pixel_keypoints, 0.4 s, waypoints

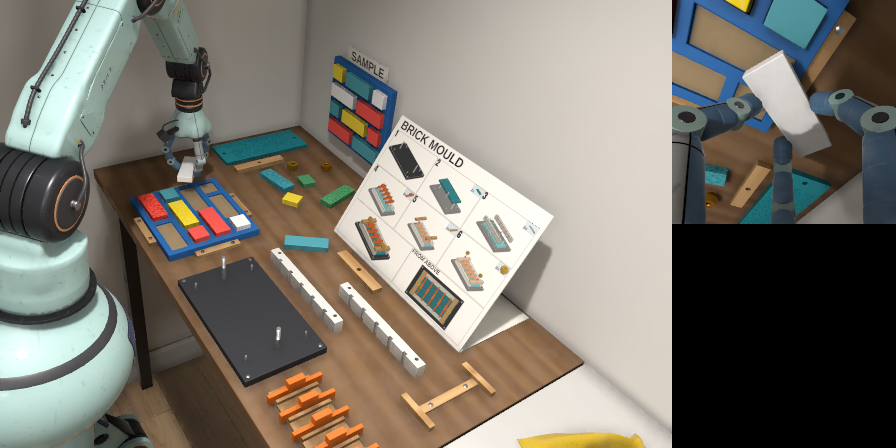R -339 -138 1465, -10 81 58, -53 -53 66, 43, tips 0 -28 146, 27 16 147, -25 13 146. Base. Camera 844, 9 -81 -58

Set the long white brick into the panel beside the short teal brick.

R356353487365429493352417481t500502499i495495498m503499499 B500500500
